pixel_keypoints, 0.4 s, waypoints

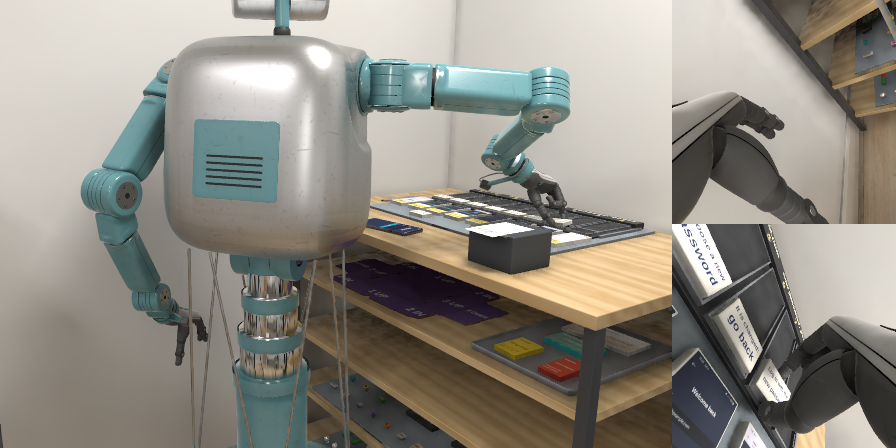R 542 -13 1549, 37 92 -15, 82 -25 52, 18, tips 14 24 124, 15 70 125, 6 44 66. L -366 315 1600, 4 94 35, -33 34 -88, 96, tips 15 12 123, 21 -106 124, 4 -106 125. Base. Camera 1200, 1 -97 -22

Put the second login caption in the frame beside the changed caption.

R701424501712493499724489502t500497500i500503500m500500500 L350621500m500500500 B500500500
